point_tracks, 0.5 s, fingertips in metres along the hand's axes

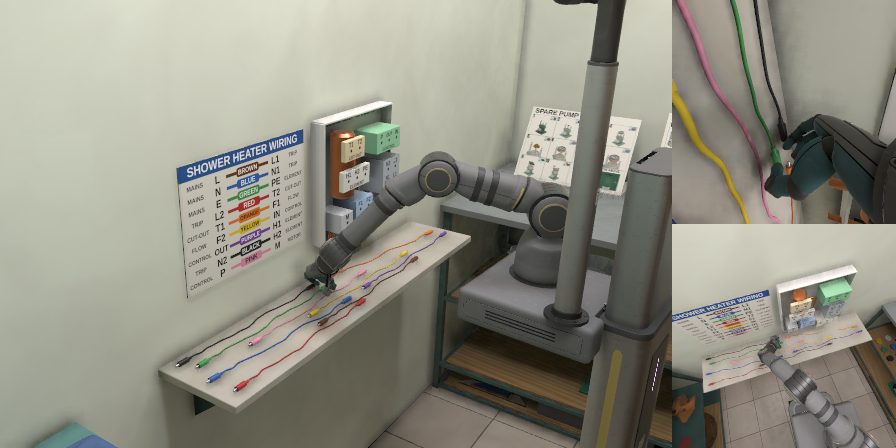R -32 167 1825, 33 58 75, -82 -21 53, 12, tips 14 22 91, 15 57 92, 5 37 62. Base. Camera 835, 1 -93 -37
0: (307.0, 261.1, 1.735)
1: (328.1, 286.7, 1.816)
2: (318.3, 283.5, 1.833)
3 thumb: (0.014, 0.022, 0.091)
4 index: (0.015, 0.057, 0.092)
5 middle: (0.005, 0.037, 0.062)
base: (0.000, 0.000, 0.000)

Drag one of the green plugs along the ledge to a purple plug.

0: (307.2, 260.3, 1.737)
1: (328.3, 285.9, 1.818)
2: (318.5, 282.7, 1.835)
4 index: (0.014, 0.056, 0.092)
5 middle: (0.005, 0.037, 0.063)
